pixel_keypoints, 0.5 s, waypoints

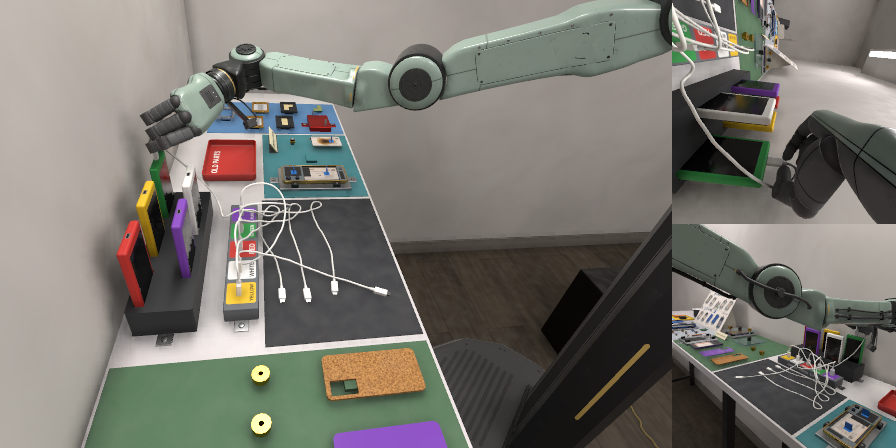R -337 -140 695, -86 50 -1, 25 41 -88, 2, tips 22 41 128, 24 72 130, 8 53 83, -13 49 76. Base. Camera 532, 9 -79 -61

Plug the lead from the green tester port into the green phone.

R375330504320376510316382497t500493501i500505500m499500507r500500503 B500500500
